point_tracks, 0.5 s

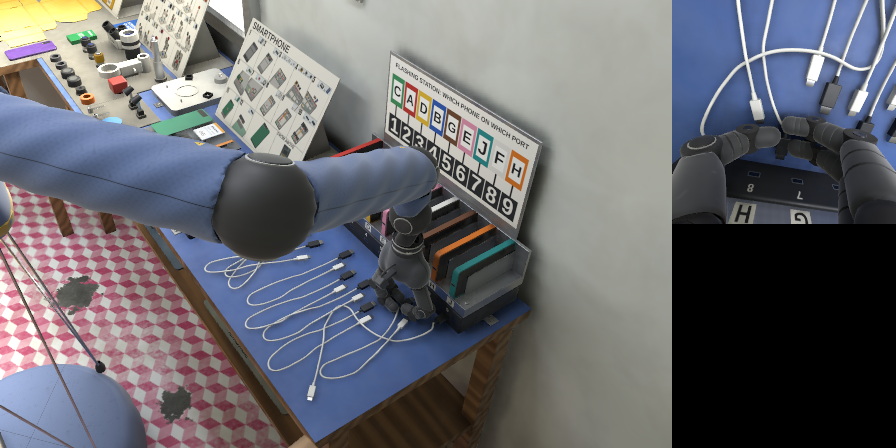R 134 175 1319, 0 73 68, -69 -49 53, 4, tips 0 -16 158, 15 7 158, -15 16 160. Base. Camera 1001, 1 -75 -66
0: (403.6, 267.7, 1.237)
1: (403.9, 310.4, 1.312)
2: (395.2, 303.8, 1.325)
3: (0.000, -0.016, 0.158)
4: (0.015, 0.007, 0.158)
5: (-0.015, 0.016, 0.160)
base: (0.000, 0.000, 0.000)

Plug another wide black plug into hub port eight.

0: (408.2, 268.0, 1.202)
1: (409.0, 311.8, 1.277)
2: (401.5, 306.5, 1.288)
3: (0.000, -0.008, 0.154)
4: (0.015, 0.004, 0.157)
5: (-0.015, 0.008, 0.157)
